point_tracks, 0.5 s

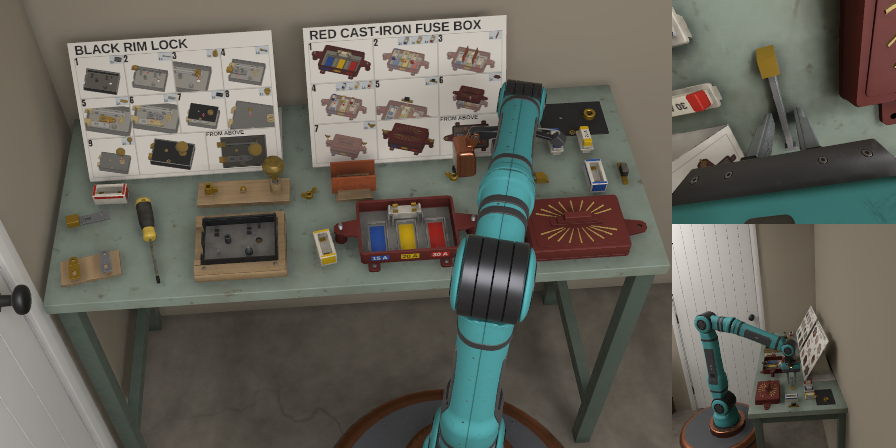R 367 -95 1982, 4 62 78, 7 78 -62, 29. Camera 1521, -4 -62 -78
0: (514.5, 139.0, 1.888)
1: (506.1, 169.6, 1.997)
2: (510.4, 186.8, 1.967)

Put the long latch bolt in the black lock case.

0: (514.7, 137.8, 1.885)
1: (507.5, 173.5, 1.985)
2: (509.2, 180.6, 1.973)
